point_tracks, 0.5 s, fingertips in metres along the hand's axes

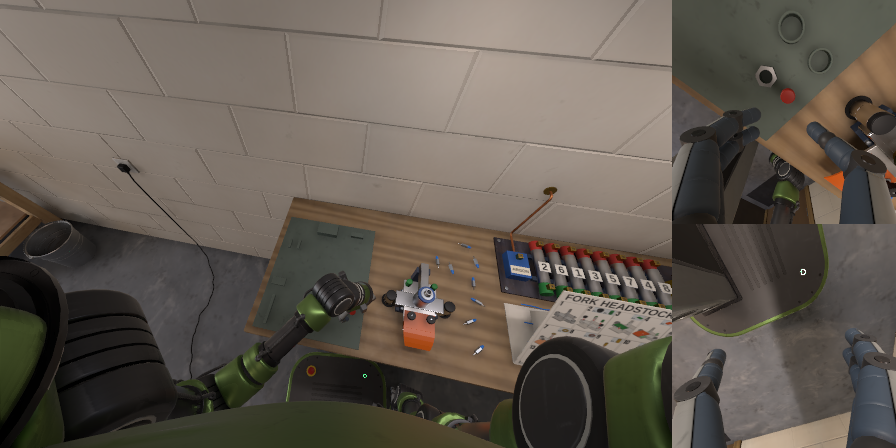R 205 710 957, 3 47 88, 37 -83 42, 126, tips 0 -75 146, 12 74 147, -12 74 147. L 58 264 784, 0 57 82, 90 -36 25, 51, tips 0 34 146, 12 -33 147, -12 -34 147. Base. Camera 1727, 0 -54 -84
0: (395.1, 418.2, 0.851)
1: (383.9, 434.2, 0.927)
2: (394.8, 389.9, 0.988)
3 thumb: (0.000, -0.075, 0.146)
4 index: (0.012, 0.074, 0.147)
5 middle: (-0.012, 0.074, 0.147)
10: (356.2, 295.5, 0.685)
11: (363.8, 303.6, 0.792)
12: (343.5, 313.9, 0.775)
13 thumb: (0.000, 0.034, 0.146)
14 index: (0.012, -0.033, 0.147)
15 middle: (-0.012, -0.034, 0.147)
base: (0.000, 0.000, 0.000)

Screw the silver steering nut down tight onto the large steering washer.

0: (395.2, 418.2, 0.851)
1: (383.9, 434.2, 0.926)
2: (394.8, 390.0, 0.988)
10: (337.7, 294.7, 0.732)
11: (345.1, 299.8, 0.843)
12: (329.3, 311.7, 0.823)
13 thumb: (0.000, 0.032, 0.145)
14 index: (0.012, -0.031, 0.146)
15 middle: (-0.012, -0.030, 0.146)
